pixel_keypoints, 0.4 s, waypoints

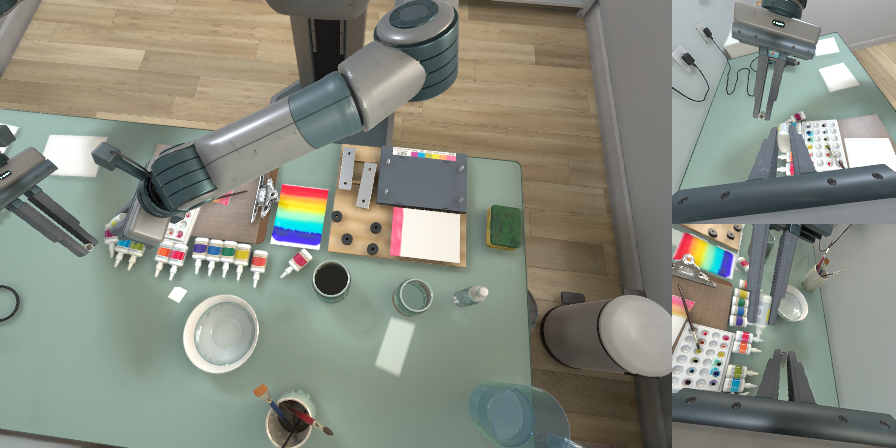R -446 38 614, 47 70 53, -26 69 -67, 12. L -377 -1 613, -73 23 64, 8 -91 42, 19. Base. Camera 770, -1 -32 -95

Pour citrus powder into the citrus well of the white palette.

R185456501256523498244539503 L316506458279510436273538438
